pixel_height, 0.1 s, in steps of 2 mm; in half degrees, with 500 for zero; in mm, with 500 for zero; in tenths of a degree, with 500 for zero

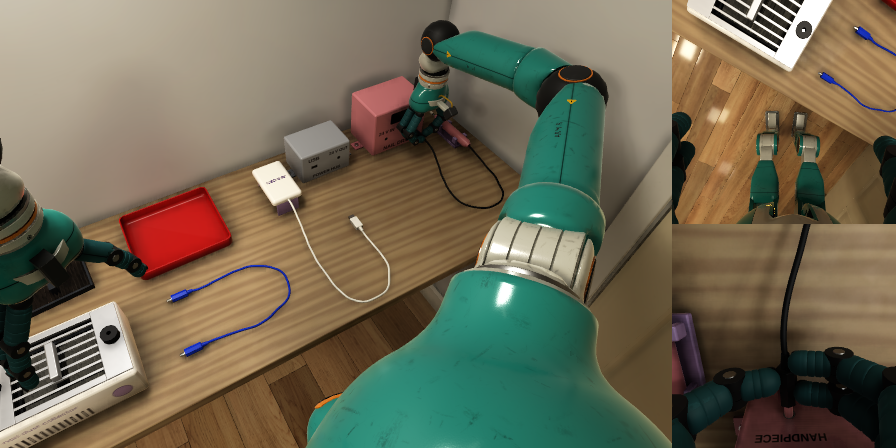R 195 684 825, -1 100 1, -86 0 -51, 6, tips 0 -11 128, 12 11 130, -12 14 131. L -270 443 242, 0 100 0, 54 0 84, 126, tips 0 75 145, 12 -74 147, -12 -74 147. Base. Camera 1503, 0 77 64, 100 0 0

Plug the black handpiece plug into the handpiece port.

R418133410500500500494t500516487i500488493m500484490 L081314530 B500500500
